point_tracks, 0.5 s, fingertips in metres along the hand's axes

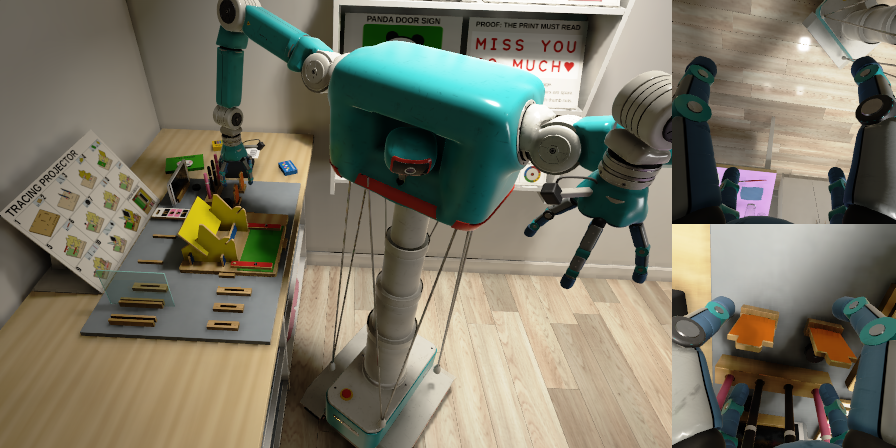R -331 -163 1398, -2 77 64, -57 52 -64, 102, tips 0 -58 123, 57 0 123, 0 58 123, -57 0 123. L 352 39 593, -2 77 63, -78 -41 47, 126, tips 0 73 123, 73 0 123, 0 -73 123, -73 0 123. Base. Camera 862, 2 -77 -63
0: (231.6, 143.0, 1.321)
1: (249.4, 167.0, 1.437)
2: (223.1, 183.0, 1.359)
3 thumb: (0.000, -0.058, 0.123)
4 index: (0.057, 0.000, 0.123)
5 middle: (0.000, 0.058, 0.123)
6 ring: (-0.057, 0.000, 0.123)
10: (619.8, 180.2, 0.517)
11: (529.9, 229.3, 0.627)
12: (638.8, 274.5, 0.559)
13 thumb: (0.000, 0.073, 0.123)
14 index: (0.073, 0.000, 0.123)
15 middle: (0.000, -0.073, 0.123)
16 ring: (-0.073, 0.000, 0.123)
base: (0.000, 0.000, 0.000)

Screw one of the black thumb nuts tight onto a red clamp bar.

0: (232.3, 146.4, 1.330)
1: (249.9, 169.9, 1.446)
2: (223.8, 186.1, 1.368)
4 index: (0.058, 0.000, 0.123)
5 middle: (0.000, 0.057, 0.123)
6 ring: (-0.058, 0.000, 0.123)
10: (619.7, 180.3, 0.517)
11: (529.9, 229.4, 0.627)
12: (638.8, 274.5, 0.559)
